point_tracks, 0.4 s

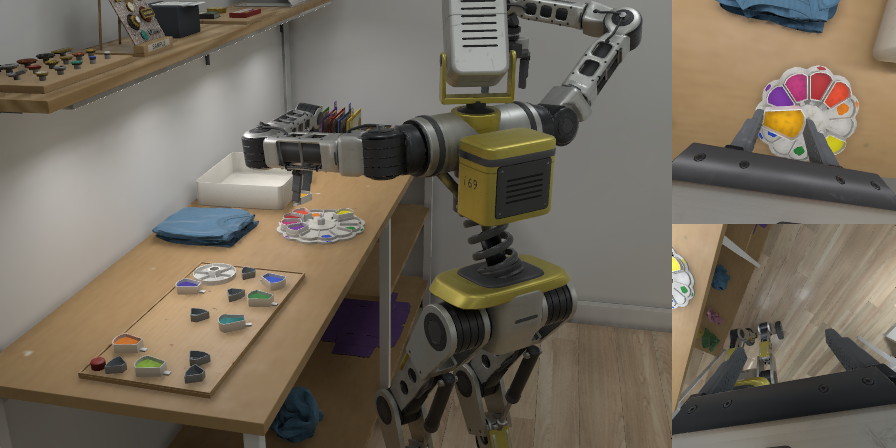R 434 -356 2098, 2 93 36, 88 -19 43, 110. L -91 -81 2125, -10 91 40, 36 -34 87, 55. Base. Camera 1588, -2 -93 -36
0: (505.4, 38.3, 2.055)
1: (482.6, 88.3, 2.070)
2: (522.6, 82.6, 2.126)
10: (304.2, 148.5, 2.078)
11: (305.9, 187.6, 2.158)
12: (294.6, 196.4, 2.093)
base: (0.000, 0.000, 0.000)

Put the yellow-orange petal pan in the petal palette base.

0: (505.5, 38.4, 2.055)
1: (482.7, 88.4, 2.070)
2: (522.7, 82.7, 2.126)
10: (327.1, 140.7, 2.169)
11: (327.3, 178.6, 2.248)
12: (318.3, 186.4, 2.187)
